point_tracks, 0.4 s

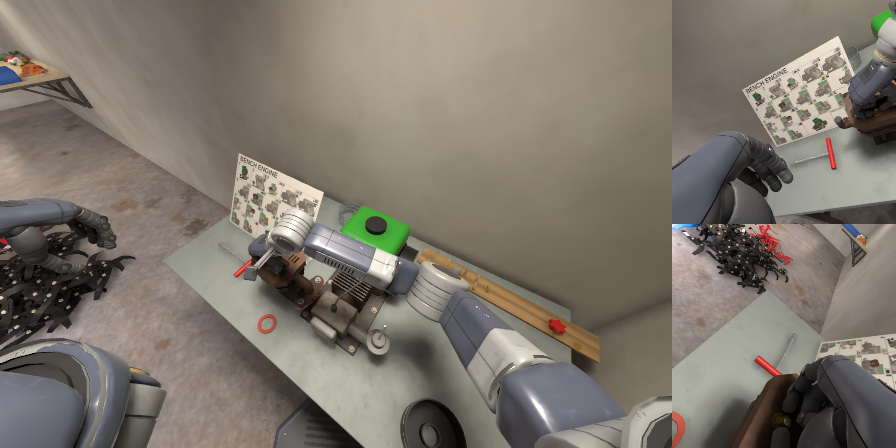R -185 120 623, 1 68 73, -85 -38 36, 7, tips 18 31 106, 18 63 107, 7 43 74, -10 41 66, -21 39 59. L -411 50 375, 0 68 73, -25 71 -66, 35, tips 15 -22 124, 21 -72 126, 4 -72 125, -13 -73 121, -28 -74 110. Base. Head 5 47. Camera 722, 0 -68 -73
0: (257.0, 239.2, 0.535)
1: (272.0, 268.4, 0.618)
2: (264.9, 264.1, 0.628)
3: (0.018, 0.031, 0.106)
4: (0.018, 0.063, 0.107)
5: (0.007, 0.043, 0.074)
6: (-0.010, 0.041, 0.066)
7: (-0.021, 0.039, 0.059)
10: (14.4, 198.4, 0.287)
11: (72.9, 266.9, 0.357)
12: (105.0, 240.5, 0.393)
13: (0.015, -0.022, 0.124)
14: (0.021, -0.072, 0.126)
15: (0.004, -0.072, 0.125)
16: (-0.013, -0.073, 0.121)
17: (-0.028, -0.074, 0.110)
base: (0.000, 0.000, 0.000)
head: (0.080, 0.821)

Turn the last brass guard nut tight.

0: (256.5, 238.8, 0.535)
1: (271.7, 265.5, 0.623)
2: (263.4, 266.2, 0.622)
3: (0.018, 0.036, 0.106)
4: (0.018, 0.059, 0.107)
5: (0.007, 0.044, 0.073)
6: (-0.010, 0.041, 0.065)
7: (-0.021, 0.039, 0.060)
10: (14.5, 198.4, 0.288)
11: (72.9, 266.8, 0.357)
12: (105.0, 240.5, 0.394)
13: (0.015, -0.021, 0.125)
17: (-0.029, -0.074, 0.109)
